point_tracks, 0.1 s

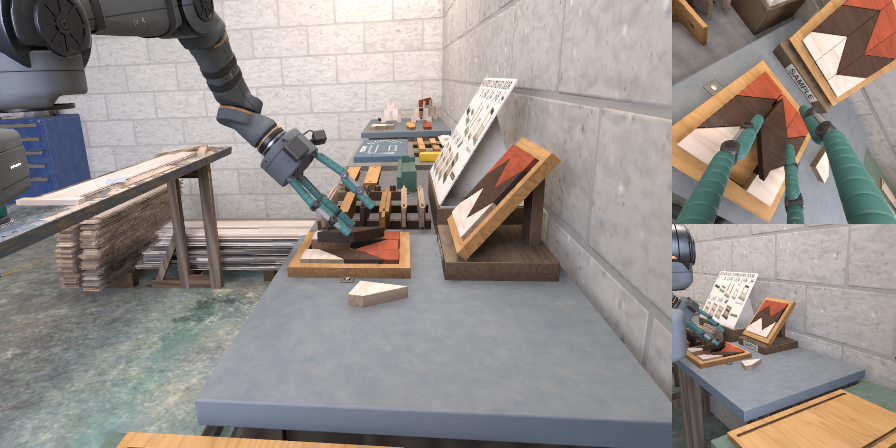R 34 -12 960, 73 68 3, 67 -71 -23, 65. Base. Camera 338, -4 -96 -28
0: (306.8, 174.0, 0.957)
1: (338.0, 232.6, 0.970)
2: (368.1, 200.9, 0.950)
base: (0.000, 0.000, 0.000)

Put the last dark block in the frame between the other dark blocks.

0: (305.8, 176.0, 0.957)
1: (338.1, 233.6, 0.970)
2: (366.8, 202.8, 0.952)
